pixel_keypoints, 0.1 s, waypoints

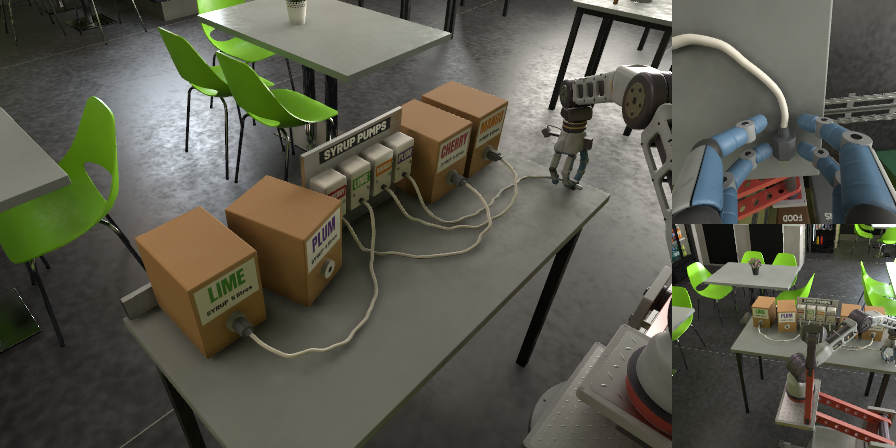R 664 -132 1420, 12 84 53, 77 -41 49, 33, tips 19 -26 146, 18 23 146, -18 23 146, -18 -23 146. Camera 836, -1 -77 -64

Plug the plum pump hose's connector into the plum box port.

R734375502724437504732429500t500505500i500496501m500500500r500501501
